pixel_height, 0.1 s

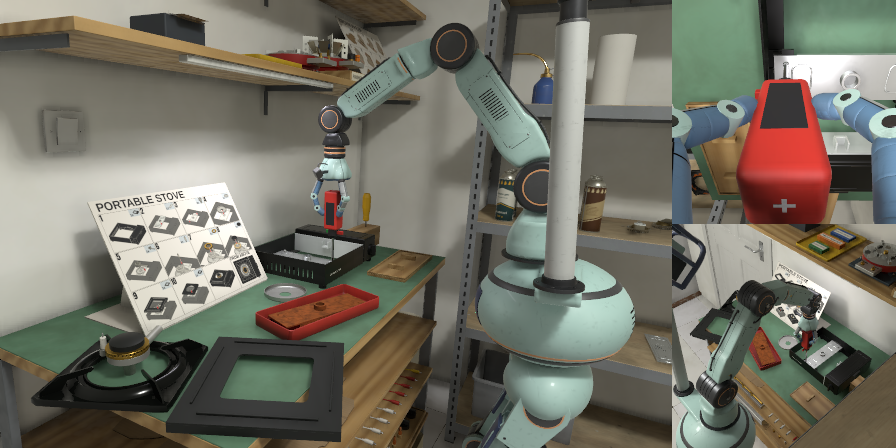R 3 242 1258, 2 100 0, -52 1 85, 41, tips 0 -29 144, 26 15 146, -23 13 144. Base. Camera 443, 1 22 98, 100 -4 0

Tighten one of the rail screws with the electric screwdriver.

R333212196500500500485t501529484i463474472m530482481 B500500500
